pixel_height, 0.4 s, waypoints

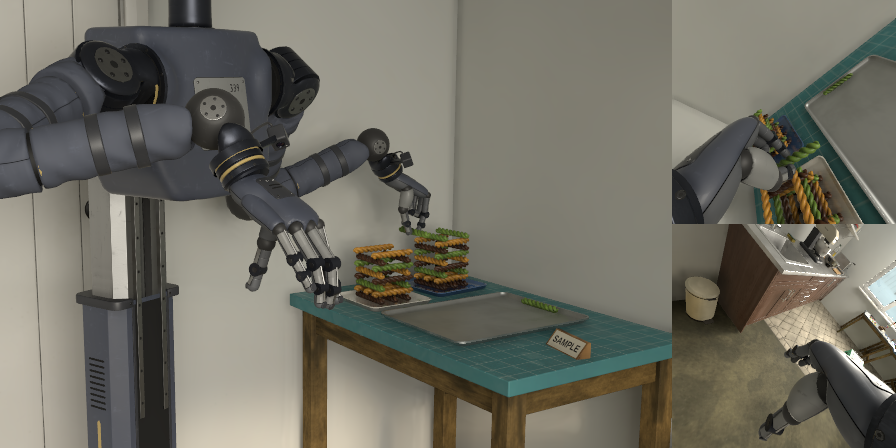R -50 257 1095, 0 100 0, 82 0 -57, 96, tips 15 -12 123, 21 106 124, 4 106 125, -13 107 122, -28 104 102. L 179 365 2149, 0 100 0, -85 0 -53, 2, tips 15 -34 124, 16 -58 126, 7 -44 63, -10 -42 56, -22 -41 51. Base. Camera 541, 0 16 99, 100 0 0

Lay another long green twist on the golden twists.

R291287283 L395228168500499500498t501489497i502511496m500501501r500500501l500500500 B500500500
